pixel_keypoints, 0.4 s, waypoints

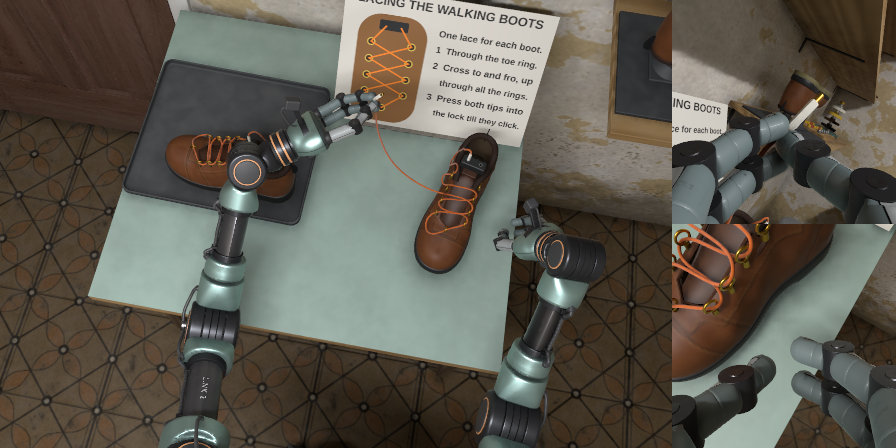R 335 13 1337, -18 -17 97, 92 -38 11, 9, tips 0 -14 146, 12 12 147, -12 12 147. L 57 -202 1197, 90 -43 -5, 26 64 -72, 0, tips 0 4 146, 12 -5 148, -12 -3 147. Base. Camera 2144, 1 -36 -93

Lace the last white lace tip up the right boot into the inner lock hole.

R687502503654492503664485503t500500501i500500500m500500500 L478384567542372583539362582t500494497i500507498m500503499 B500500500
